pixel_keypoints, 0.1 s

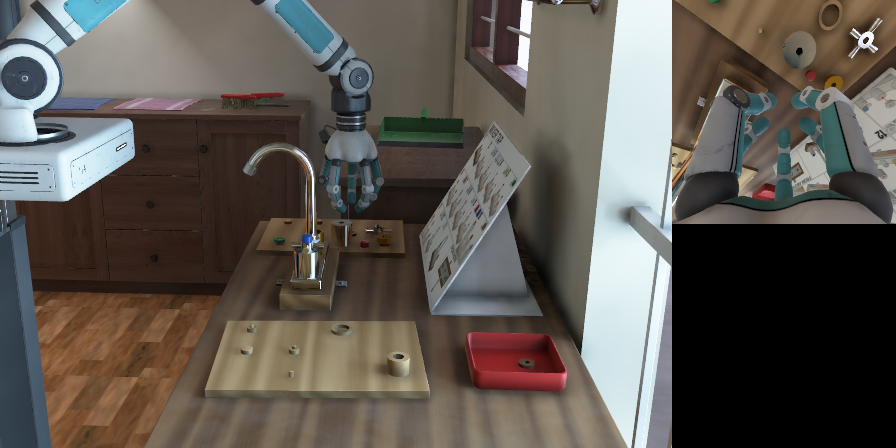R 30 -44 1579, 1 95 31, 93 11 -35, 41, tips 0 -28 146, 27 -9 147, 17 23 146, -17 23 146, -27 -9 147. Base. Camera 1352, 0 -95 -30

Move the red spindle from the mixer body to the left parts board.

R497366478481454479512459478t500500500i500500499m500501500r500500500l500500500 B500500500
